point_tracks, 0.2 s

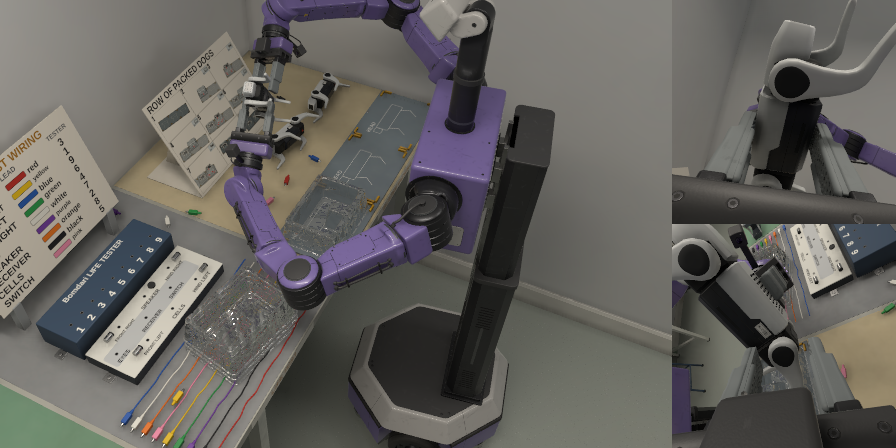R -177 -339 1738, -17 98 -12, -81 -8 58, 46. L -186 -284 1679, 16 -98 8, 98 15 -16, 51. Base. Camera 1411, 2 -68 -74
0: (272.8, 41.3, 1.752)
1: (274.0, 86.5, 1.719)
2: (254.1, 87.5, 1.757)
10: (249.0, 153.6, 1.669)
11: (271.9, 106.7, 1.674)
12: (243.5, 103.2, 1.685)
base: (0.000, 0.000, 0.000)

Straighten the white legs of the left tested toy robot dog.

0: (271.9, 29.6, 1.718)
1: (273.4, 75.7, 1.686)
2: (254.1, 77.4, 1.727)
10: (249.2, 153.4, 1.669)
11: (270.1, 106.3, 1.674)
12: (245.6, 103.2, 1.684)
